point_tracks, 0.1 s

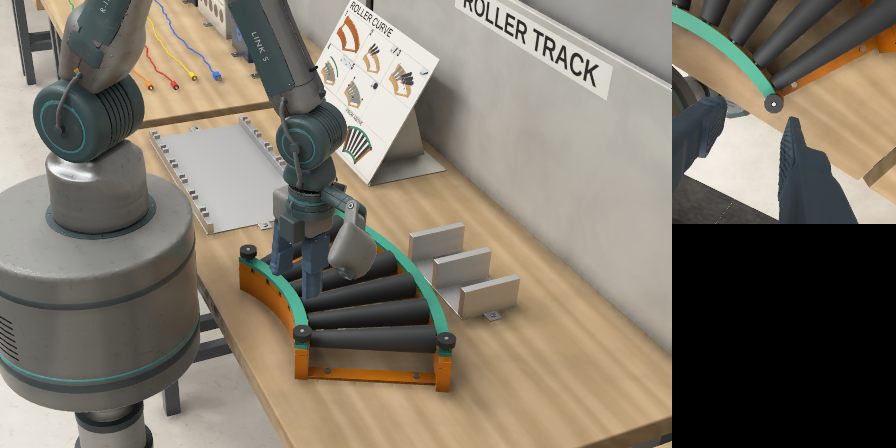R -38 93 1396, -3 85 52, 67 40 -62, 55. Base. Camera 1838, 3 -85 -52
0: (309.7, 216.2, 1.333)
1: (292.3, 275.0, 1.419)
2: (325.8, 297.6, 1.373)
base: (0.000, 0.000, 0.000)

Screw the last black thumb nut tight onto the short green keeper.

0: (309.2, 194.7, 1.316)
1: (291.4, 255.4, 1.402)
2: (325.3, 277.7, 1.356)
